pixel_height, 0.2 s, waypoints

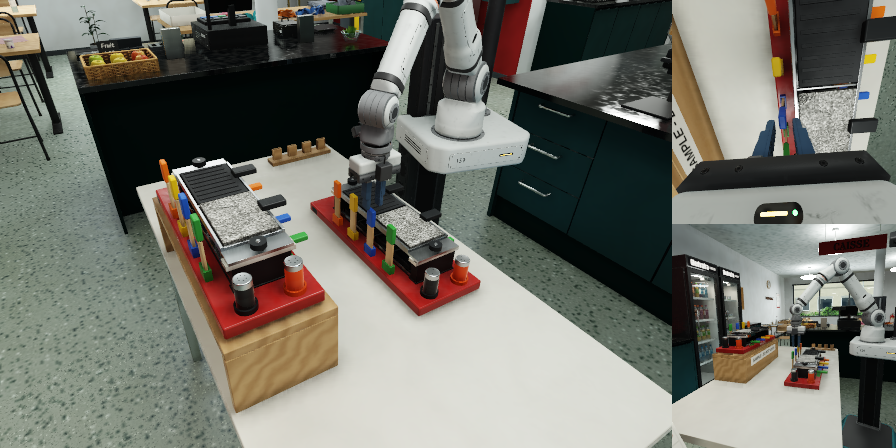R 86 538 894, -1 100 0, 87 0 50, 24. Base. Camera 719, 0 56 83, 100 0 0

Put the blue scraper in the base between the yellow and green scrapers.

R384183220500500500540 B500500500
